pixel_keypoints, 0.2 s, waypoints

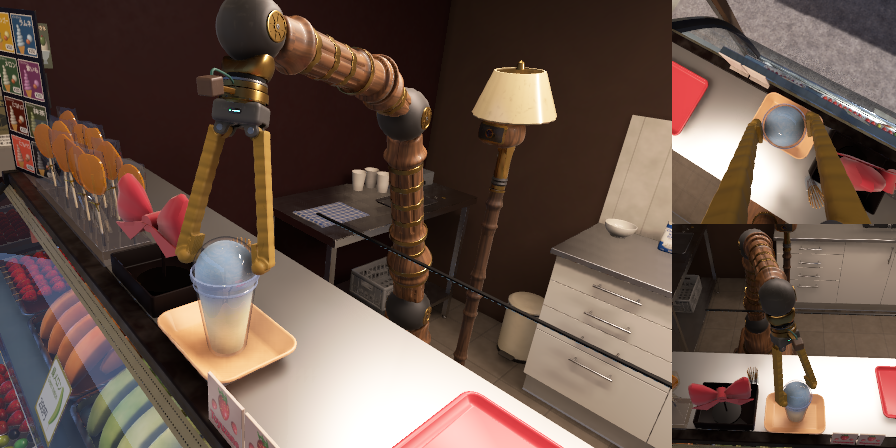R -159 45 668, -13 99 8, -98 -14 15, 89. Camera 466, 8 -92 -38

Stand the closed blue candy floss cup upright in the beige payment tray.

R399423502422555503358539501
